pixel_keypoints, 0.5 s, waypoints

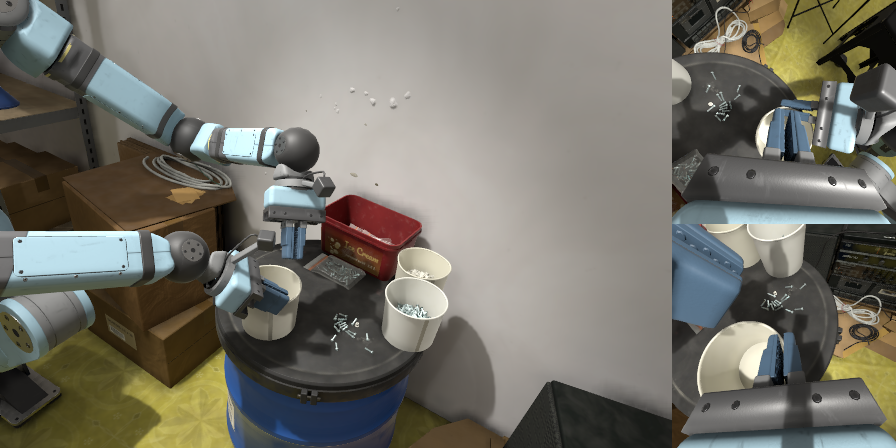R -100 128 715, 74 46 50, 23 52 -82, 5. L -72 46 704, -3 99 -12, -94 -7 -34, 5. Camera 1081, 10 -85 -51

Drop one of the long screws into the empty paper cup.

R379569500439604502441623496 L435480576426579573437580571
